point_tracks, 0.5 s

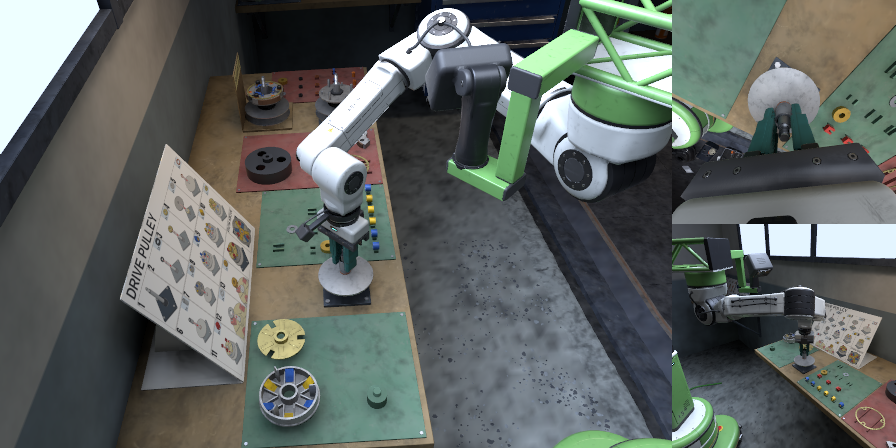R 17 74 1134, 4 73 68, -74 -44 51, 23. Base. Camera 914, -4 -73 -68
0: (341.5, 216.0, 1.052)
1: (351.2, 264.0, 1.123)
2: (335.7, 254.2, 1.145)
base: (0.000, 0.000, 0.000)

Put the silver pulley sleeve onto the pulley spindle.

0: (341.4, 215.7, 1.051)
1: (353.9, 265.8, 1.118)
2: (333.0, 252.7, 1.148)
